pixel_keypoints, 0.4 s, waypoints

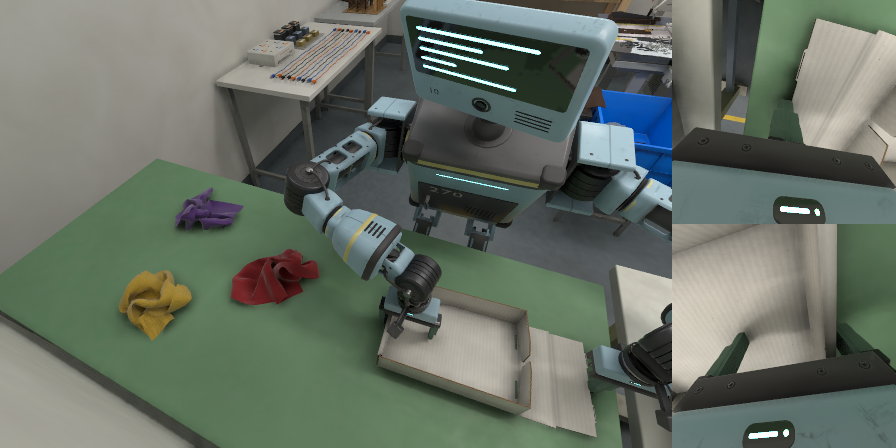R 170 246 765, 6 68 73, -93 -22 28, 105. L 535 333 652, 0 65 76, -94 -26 22, 0. Base. Camera 751, -5 -68 -73

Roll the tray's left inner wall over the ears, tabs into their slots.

R576618511595666514542639511 L813714477752733483762738487 B500500500
